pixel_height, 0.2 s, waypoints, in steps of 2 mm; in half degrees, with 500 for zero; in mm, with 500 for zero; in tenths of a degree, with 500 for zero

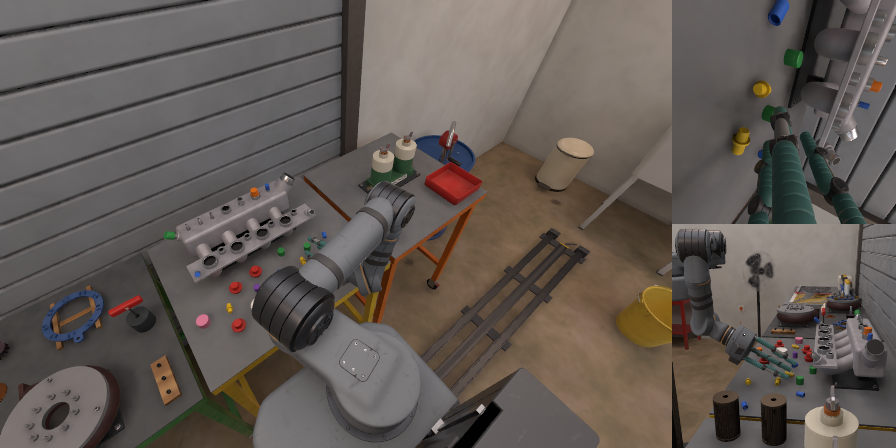R -78 824 606, -54 47 70, -81 -51 -29, 42. Base. Camera 1716, 0 76 65, 100 0 0

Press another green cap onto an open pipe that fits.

R311244449484494478500
